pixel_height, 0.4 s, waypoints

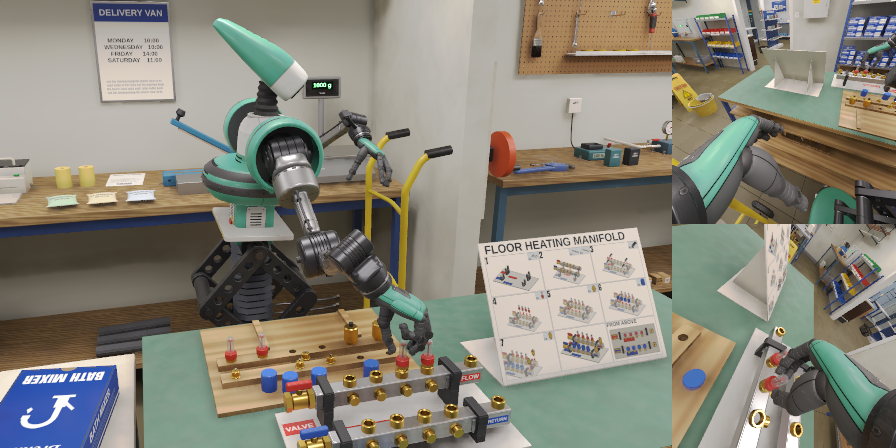R 129 577 1027, -1 100 -2, 99 1 13, 21, tips 15 29 124, 24 65 126, 6 65 125, -10 40 66, -22 39 59. L 97 461 1846, -25 84 -47, -86 3 52, 96, tips 15 12 123, 21 -106 124, 4 -106 125, -13 -107 122, -28 -104 102. Base. Camera 724, 0 31 95, 100 -1 0

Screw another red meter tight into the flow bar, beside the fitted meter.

R402344149502476500501t500500500i500500500m500500500r500500500l500500500 L365178263 B500500500
